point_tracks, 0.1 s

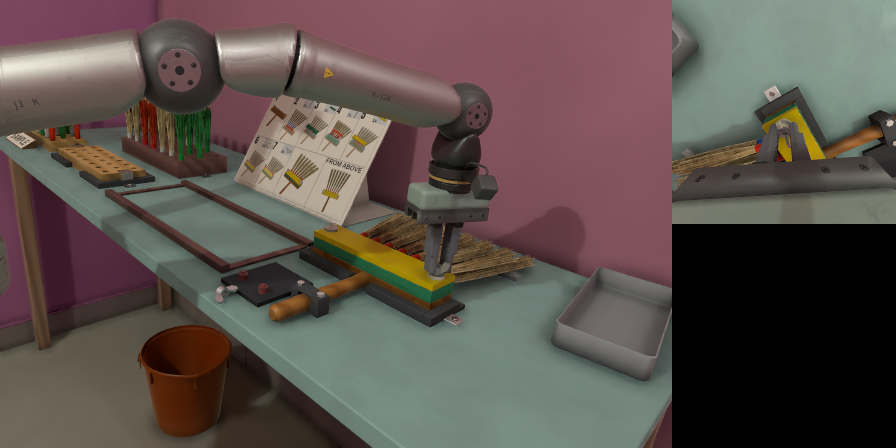R 153 59 737, -8 94 34, -94 4 -33, 15. Camera 373, 8 -94 -34
0: (449.7, 185.3, 0.696)
1: (447.3, 262.0, 0.743)
2: (427.1, 263.6, 0.731)

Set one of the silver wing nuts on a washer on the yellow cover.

0: (448.9, 185.0, 0.698)
1: (455.7, 260.8, 0.749)
2: (416.9, 264.0, 0.727)
